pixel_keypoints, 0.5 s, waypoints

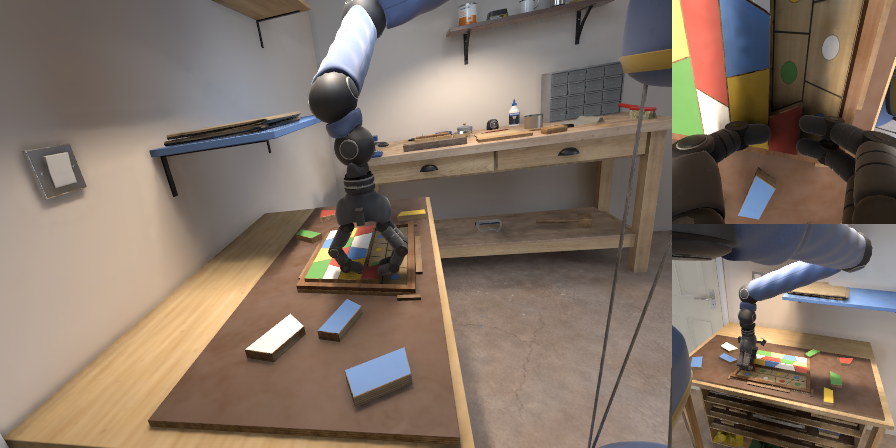R 74 100 748, 15 93 32, 97 -8 -24, 32, tips 0 -27 159, 15 27 160, -15 27 160. Base. Camera 388, -16 -93 -32

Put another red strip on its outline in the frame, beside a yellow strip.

R527490500521569501548568499t500496500i500504500m500504500 B500500500
